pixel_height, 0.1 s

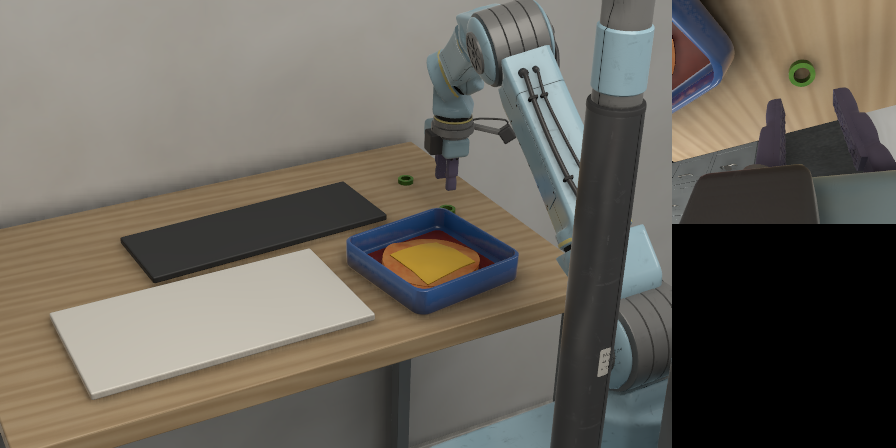R 185 820 1684, -1 100 -1, -27 0 96, 38. Camera 888, 0 47 88, 100 1 0

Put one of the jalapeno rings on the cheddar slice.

R448186057
